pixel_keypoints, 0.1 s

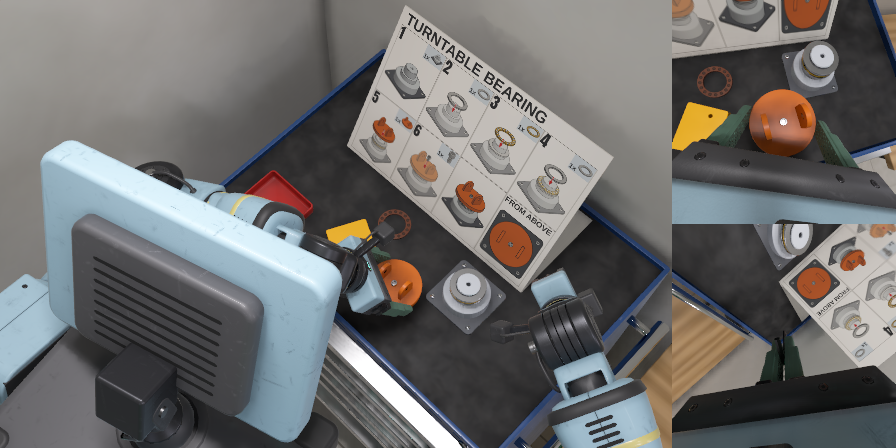R 330 109 1198, 26 -11 96, -44 -90 2, 5. L 92 97 1360, 57 19 80, 33 83 -44, 88. Base. Camera 1332, -6 -45 -89

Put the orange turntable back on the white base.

R727639500730621500724602500 L540558480592617481570537479
